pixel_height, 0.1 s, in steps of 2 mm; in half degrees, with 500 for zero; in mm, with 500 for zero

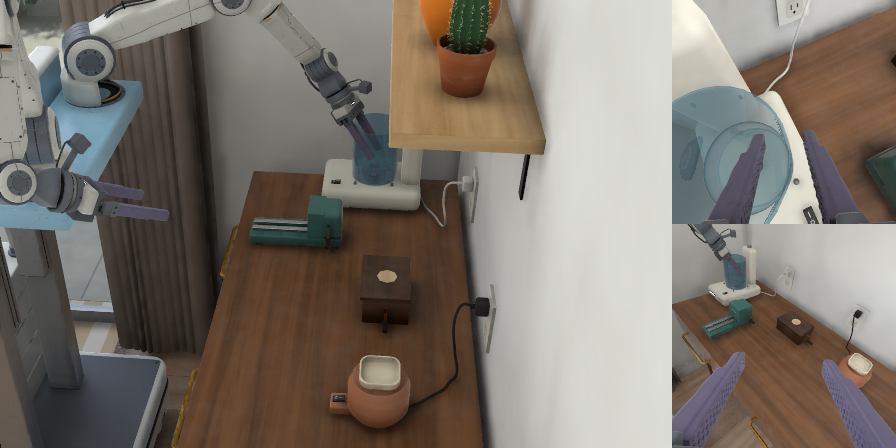R -305 801 1194, 71 49 51, 62 -7 -78, 80. L 110 1042 1807, 54 81 -23, -41 1 -91, 39. Camera 1957, 1 57 82, 100 -2 0

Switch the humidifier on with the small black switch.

R147203578500500500500 L372147460
